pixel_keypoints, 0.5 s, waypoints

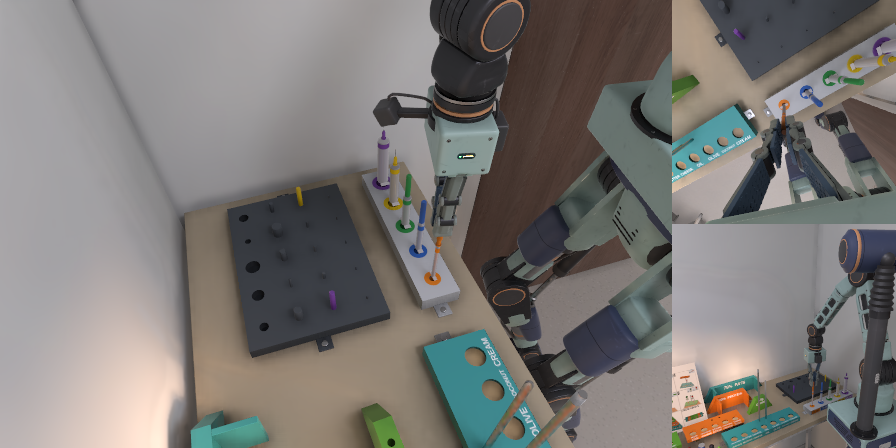R 147 -6 610, 6 67 74, 0 -75 67, 8. Base. Camera 608, -6 -66 -75

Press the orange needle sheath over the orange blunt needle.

R616399512607506515601491506
